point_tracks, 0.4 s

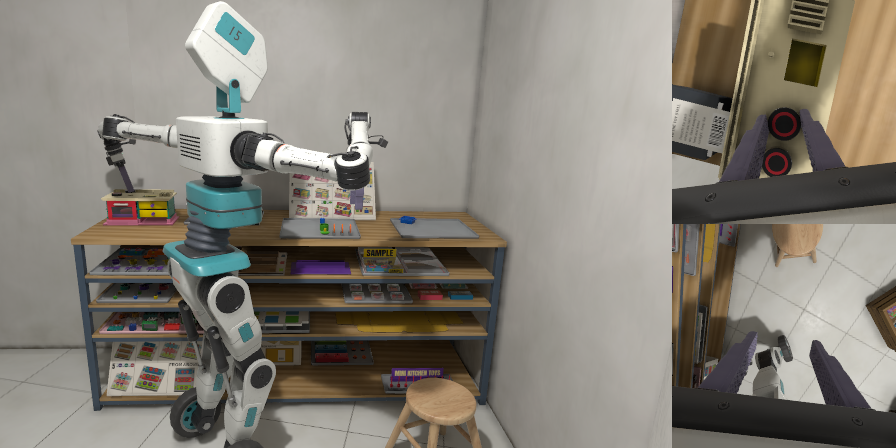R 66 -68 1531, -3 97 26, 16 26 -95, 70. L -922 -160 2109, 23 91 36, 43 24 -87, 42. Base. Camera 565, 2 -97 -26
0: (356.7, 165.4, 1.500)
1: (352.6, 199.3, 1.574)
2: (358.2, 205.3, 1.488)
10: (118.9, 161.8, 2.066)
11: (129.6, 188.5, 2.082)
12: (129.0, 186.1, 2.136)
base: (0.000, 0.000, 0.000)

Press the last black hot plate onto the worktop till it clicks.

10: (120.2, 162.9, 2.069)
11: (129.9, 189.7, 2.088)
12: (129.4, 187.7, 2.134)
